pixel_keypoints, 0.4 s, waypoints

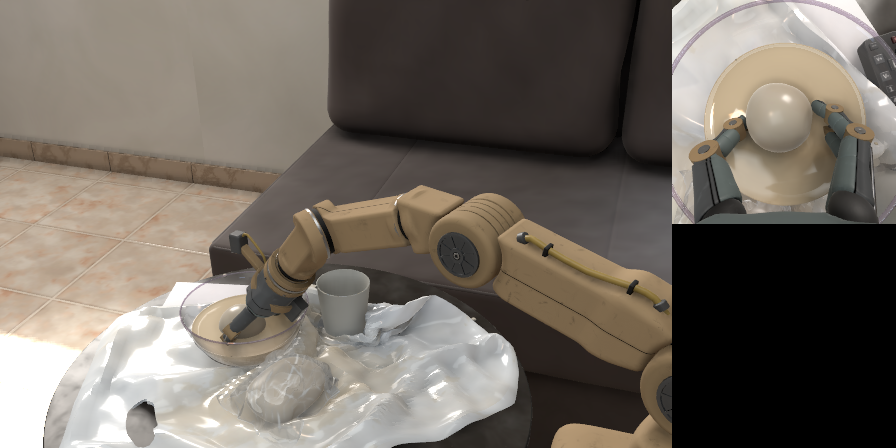R -119 136 1088, -45 56 69, 59 -40 71, 55, tips 0 -39 122, 10 30 123, -10 30 123. Camera 1164, -4 -88 -47

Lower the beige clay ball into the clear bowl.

R447583500395668505425636496t500509500i500492499m500493499
